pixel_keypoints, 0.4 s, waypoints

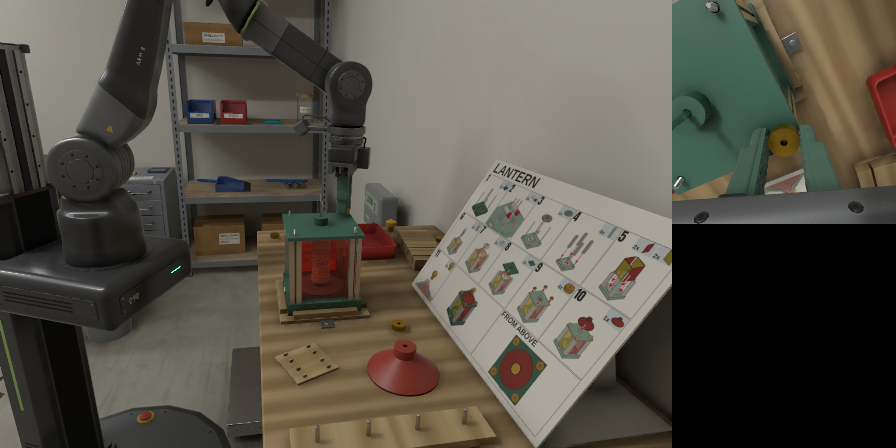R 15 -35 829, -3 95 32, 19 -31 93, 24. Base. Camera 406, 3 -95 -32

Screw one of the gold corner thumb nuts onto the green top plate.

R509380501499475516514472487 B500500500
